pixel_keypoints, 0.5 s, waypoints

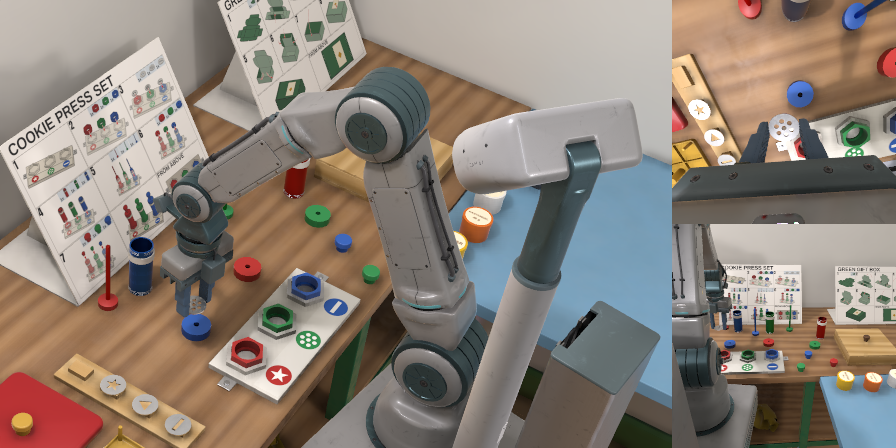R -224 121 1748, -14 75 65, 65 -43 63, 38. Base. Camera 1367, 13 -75 -65

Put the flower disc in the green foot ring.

R441531543423622543444600540
